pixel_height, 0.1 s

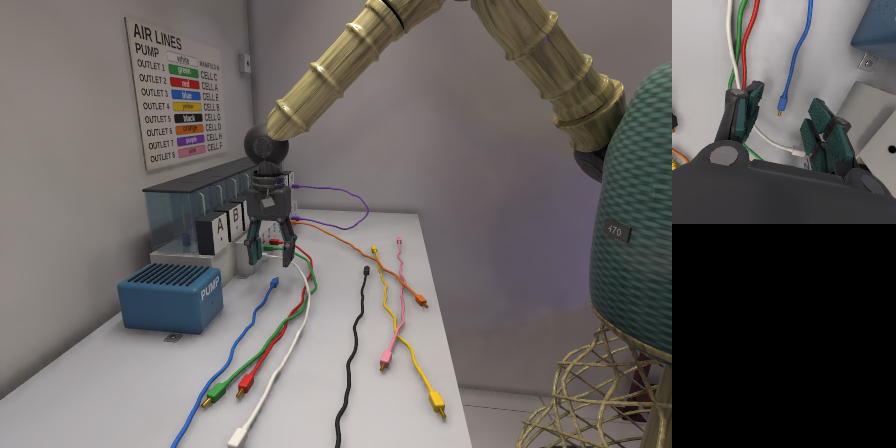R -136 298 753, 0 100 0, -99 0 15, 60. Base. Camera 379, 0 29 96, 100 -1 0

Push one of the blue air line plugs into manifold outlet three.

R271259070500499500467 B500500500
